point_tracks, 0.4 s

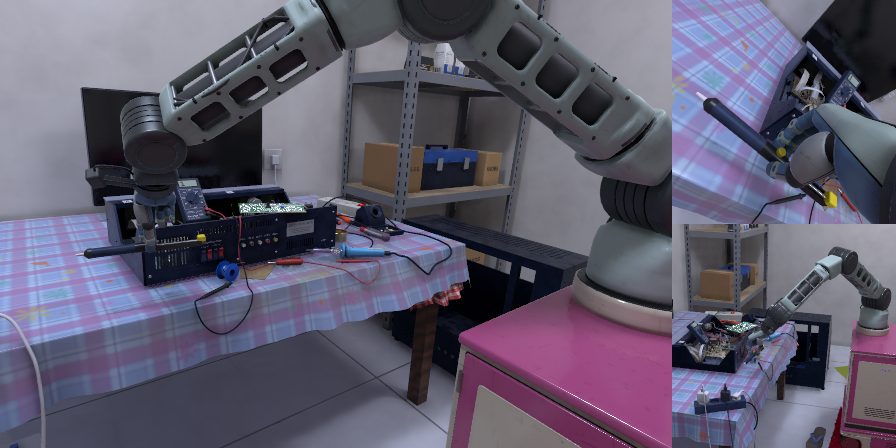R -319 33 688, -3 96 27, -48 -25 84, 12, tips 13 28 104, 20 53 105, 6 52 105, -8 34 47, -18 35 43. Camera 347, 5 -96 -26
0: (141.9, 172.5, 0.656)
1: (149.6, 245.1, 0.675)
2: (148.0, 239.6, 0.702)
3: (0.013, 0.028, 0.104)
4: (0.020, 0.053, 0.105)
5: (0.006, 0.052, 0.105)
6: (-0.008, 0.034, 0.047)
7: (-0.018, 0.035, 0.043)

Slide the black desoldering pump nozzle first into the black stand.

0: (181.1, 130.1, 0.689)
1: (190.2, 199.5, 0.714)
2: (189.8, 197.3, 0.732)
3: (0.015, 0.044, 0.099)
4: (0.019, 0.046, 0.103)
5: (0.005, 0.044, 0.102)
6: (-0.009, 0.035, 0.047)
7: (-0.018, 0.035, 0.042)
